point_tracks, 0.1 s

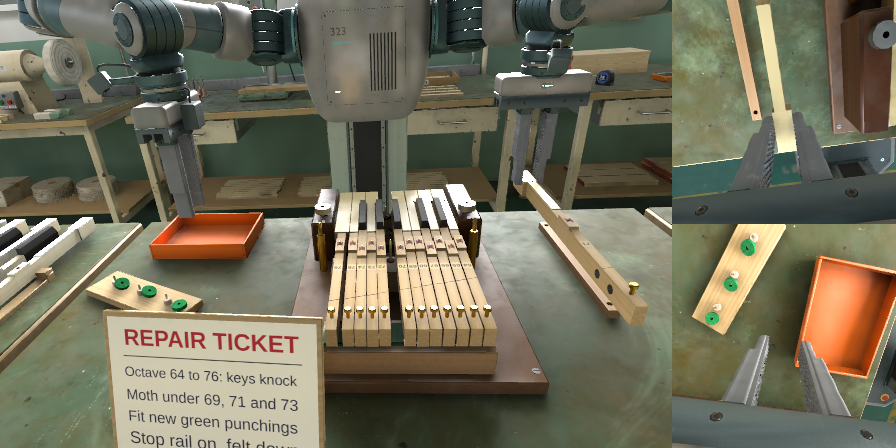R -233 -33 686, 6 89 45, 7 -45 89, 35. L 324 -82 722, 6 89 46, -100 2 9, 22. Camera 372, -7 -89 -45
0: (172.7, 129.0, 0.632)
1: (183.6, 210.2, 0.662)
2: (196.4, 196.0, 0.711)
10: (537.4, 102.8, 0.668)
11: (513.8, 175.2, 0.724)
12: (539.3, 174.3, 0.721)

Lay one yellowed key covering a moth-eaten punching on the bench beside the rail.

0: (172.1, 129.6, 0.632)
1: (183.2, 210.7, 0.661)
2: (196.0, 196.4, 0.711)
10: (534.6, 137.3, 0.693)
11: (518.8, 204.7, 0.748)
12: (530.7, 204.3, 0.746)
